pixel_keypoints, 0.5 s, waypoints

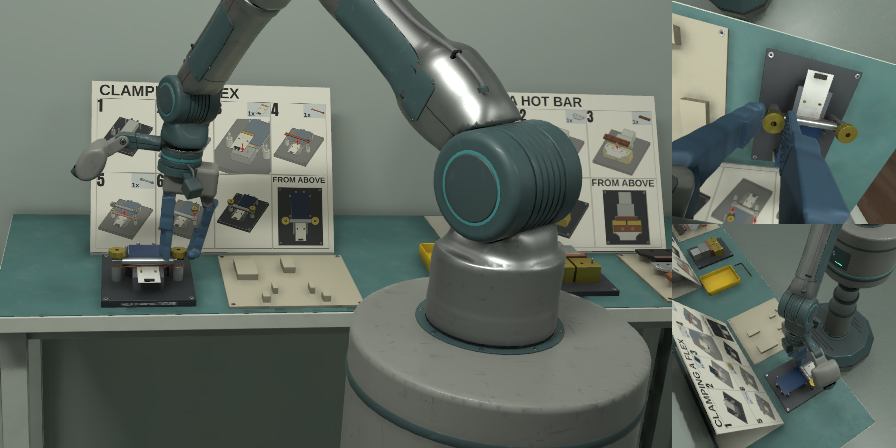R -262 42 1763, -16 93 33, -98 -11 -16, 25. Camera 727, 7 -94 -34

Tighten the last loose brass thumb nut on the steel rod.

R343432500344540499327533507
